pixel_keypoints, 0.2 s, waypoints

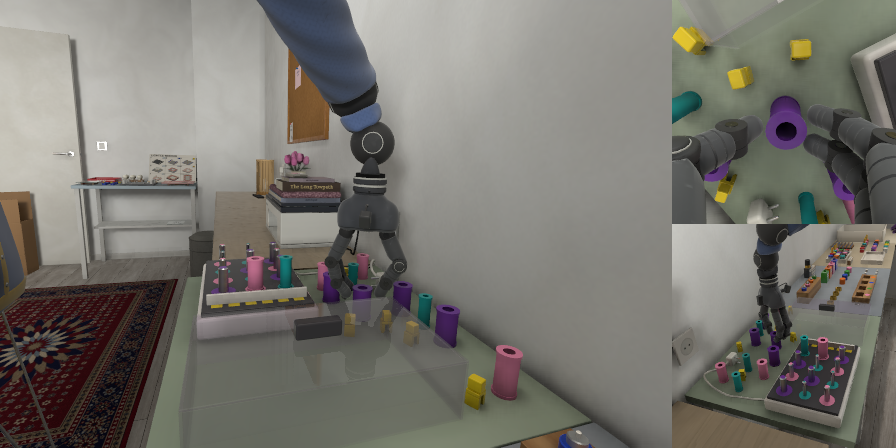R 52 118 670, -4 98 19, -98 -8 20, 40, tips 0 -32 176, 15 31 178, -15 30 178. Base. Camera 301, 4 -98 -18

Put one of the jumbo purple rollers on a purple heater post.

R530499500540594502514589499t500505500i500494500m500496500 B500500500
